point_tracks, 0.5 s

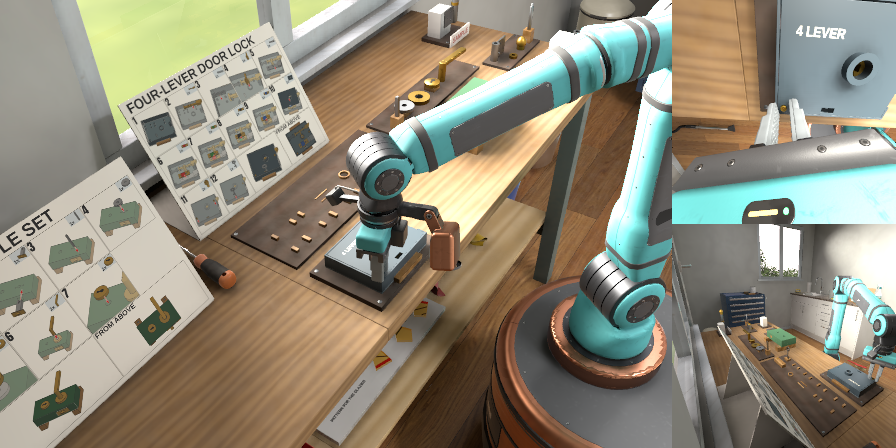R 77 81 1172, 5 76 65, 33 -63 70, 16. Camera 1737, -5 -75 -65
0: (378.2, 216.7, 1.093)
1: (375.9, 276.0, 1.159)
2: (381.7, 262.1, 1.184)

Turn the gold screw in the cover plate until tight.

0: (378.0, 216.8, 1.092)
1: (375.1, 272.0, 1.165)
2: (382.2, 265.6, 1.176)
